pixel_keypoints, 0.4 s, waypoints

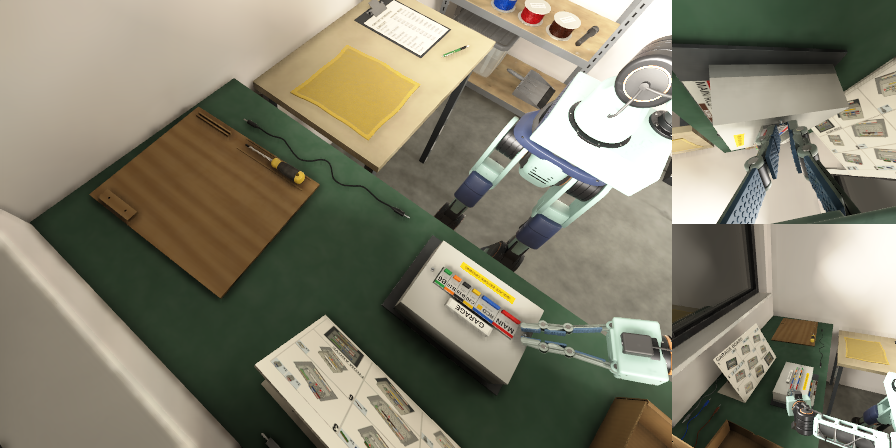R 390 221 637, -85 1 53, -25 87 -42, 14. Base. Camera 755, 6 -42 -91

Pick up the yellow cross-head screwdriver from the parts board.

R781666423698629431696657436 B501500500
